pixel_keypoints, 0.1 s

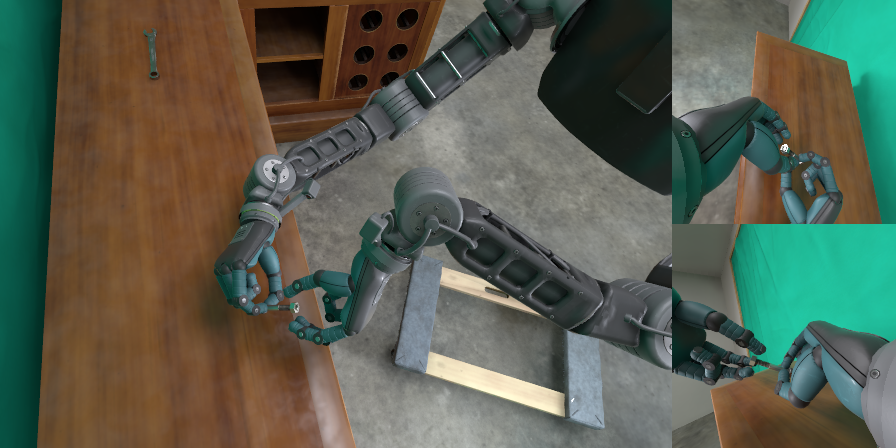R -100 128 581, 28 96 -4, -54 13 -83, 0, tips 17 35 106, 20 50 107, 6 45 63, -10 43 56. L -52 113 558, -88 15 44, -23 -97 -12, 30, tips 15 -24 125, 24 -69 125, 6 -69 125, -10 -40 66. Base. Camera 1629, 13 -50 -85

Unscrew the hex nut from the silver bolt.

R404513499t504518491i505480481m500500500r500500500 L543614500461593522460654480t500500500i500499500m500500500r500500500 B500500500
